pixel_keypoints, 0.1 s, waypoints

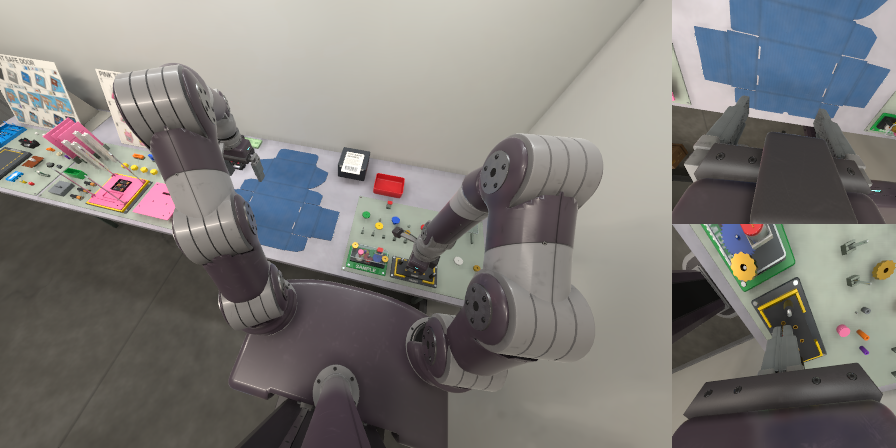R 242 137 722, 0 50 87, 49 -75 44, 2. L -288 -162 715, 0 50 87, 97 21 -12, 94. Base. Camera 753, 0 -50 -87

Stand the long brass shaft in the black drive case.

R586540498572568495576555502 L394378500426428500393418500 B500500500
